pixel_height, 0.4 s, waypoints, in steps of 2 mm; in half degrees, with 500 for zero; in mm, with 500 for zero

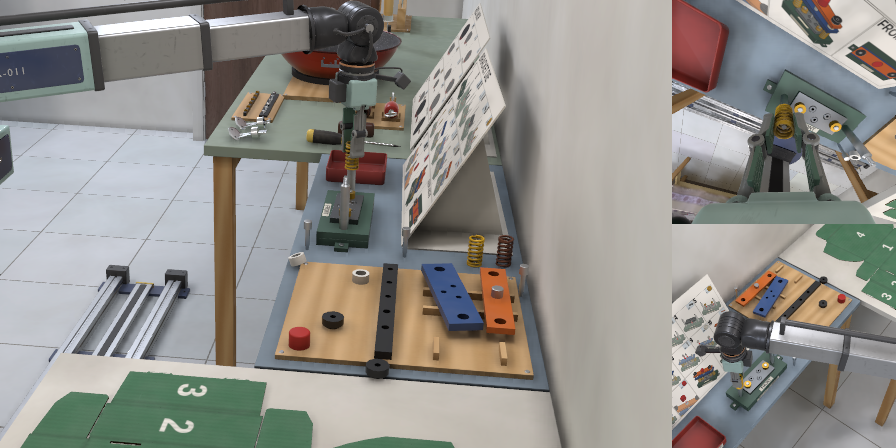R 53 564 1687, 0 100 0, 42 0 -91, 24. Camera 1487, 2 39 92, 100 -4 0

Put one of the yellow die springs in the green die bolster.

R351172436500500500490
